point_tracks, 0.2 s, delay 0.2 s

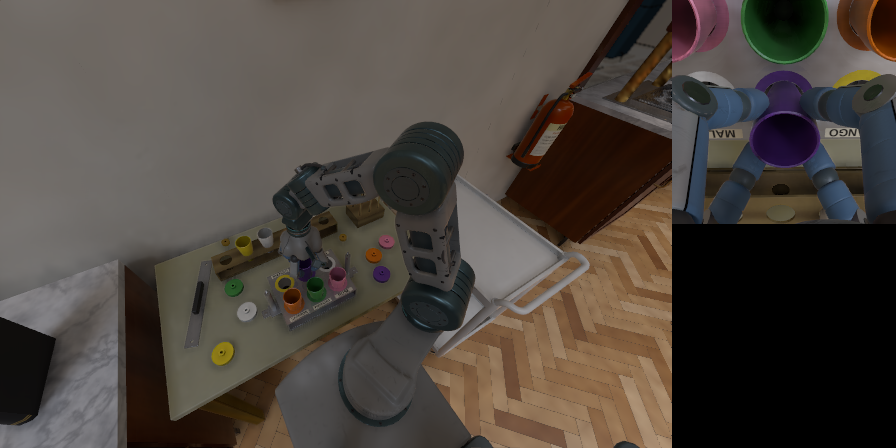R -92 116 751, -1 65 76, -96 -22 18, 39, tips 0 -28 157, 29 0 157, 0 30 158, -29 0 157. Base. Camera 752, 0 -65 -76
0: (299.7, 237.6, 0.660)
1: (313.0, 265.3, 0.746)
2: (294.2, 260.2, 0.756)
3: (0.000, -0.028, 0.157)
4: (0.029, 0.000, 0.157)
5: (0.000, 0.030, 0.158)
6: (-0.029, 0.000, 0.157)
base: (0.000, 0.000, 0.000)

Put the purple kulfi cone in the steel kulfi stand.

0: (300.4, 240.1, 0.668)
1: (311.1, 266.6, 0.755)
2: (297.1, 262.8, 0.763)
3: (0.000, -0.025, 0.156)
4: (0.024, 0.000, 0.155)
5: (0.000, 0.024, 0.156)
6: (-0.025, 0.000, 0.156)
